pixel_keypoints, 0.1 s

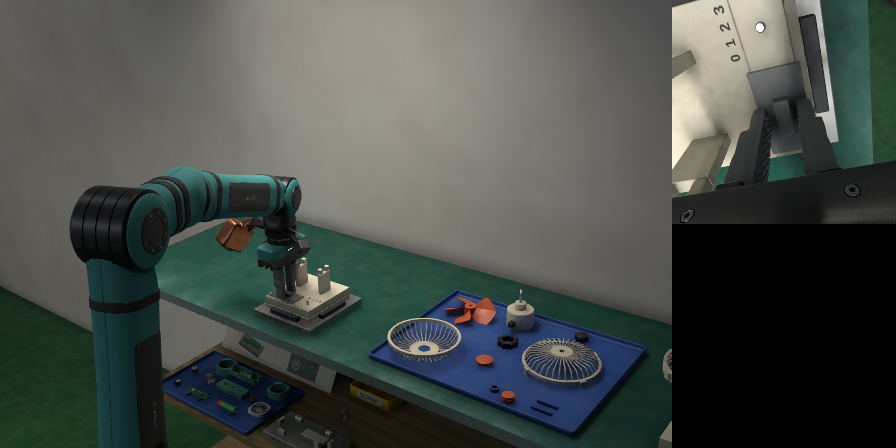R -111 147 1770, 5 93 37, -64 32 -70, 22. Camera 863, -5 -92 -38

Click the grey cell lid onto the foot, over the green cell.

R445515497
